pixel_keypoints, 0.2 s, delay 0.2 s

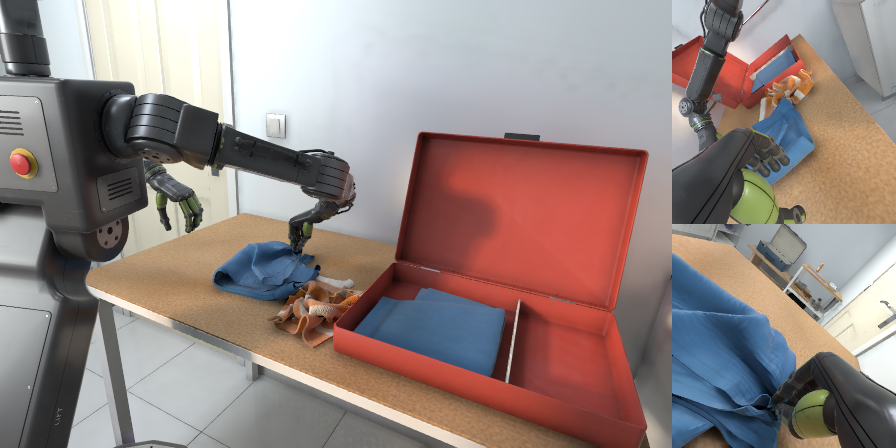R -114 71 1197, -15 92 36, -92 -27 29, 0, tips 13 47 122, 21 56 127, 2 54 127, -13 47 121, -27 49 109. L -410 7 1021, 3 95 31, -96 -5 27, 49, tips 15 -15 125, 21 -79 125, 4 -79 125, -13 -79 122, -28 -81 110. Base. Camera 501, 4 -94 -33

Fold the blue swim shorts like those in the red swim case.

R470484501468539502462536502t505522488i498480492m502489494r500500500l500500500 L354448479349516479376517479i500500500m500501500r500500500l500500500 B500500500
